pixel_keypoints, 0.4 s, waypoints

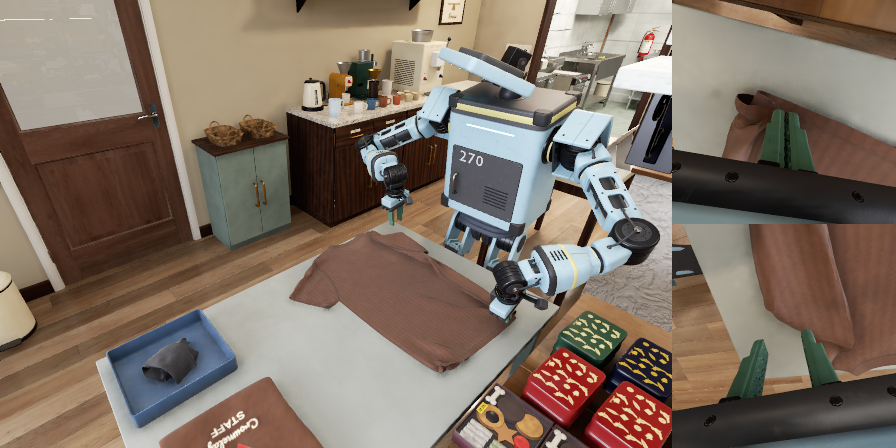R 241 -17 1494, 10 81 58, -75 45 -49, 36. L 515 281 1116, 28 67 69, -70 63 -33, 3. Base. Camera 1649, 0 -86 -51

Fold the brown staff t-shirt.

R565453504569487501562494504 L670605500665643499671631501 B500500500
